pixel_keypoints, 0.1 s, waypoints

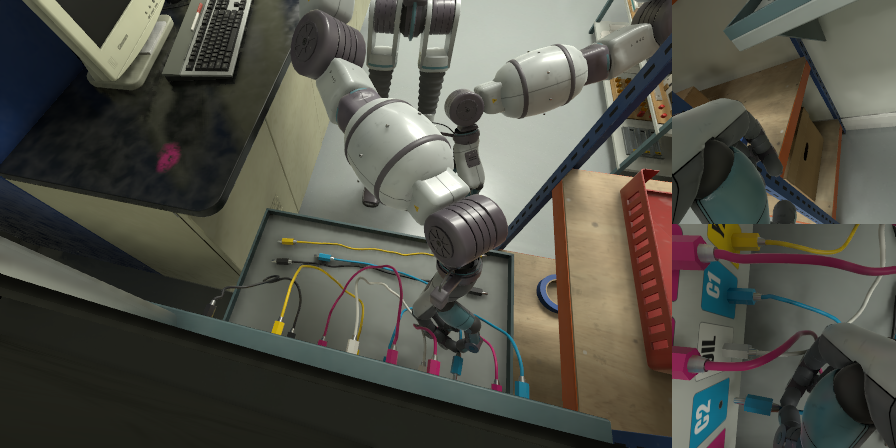R 225 221 582, 54 83 16, -49 15 86, 0, tips 24 53 133, 27 70 136, 9 56 78. L 352 -85 962, 7 46 88, -34 -82 46, 16, tips 24 -32 133, 25 -84 135, 9 -54 93. Base. Camera 1539, -7 -46 -88

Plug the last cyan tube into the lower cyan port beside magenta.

R590613487632690492622686494t506525483i506476483m500500500 L630418500615447502623464498t500500500i500500500m500500501 B500500500
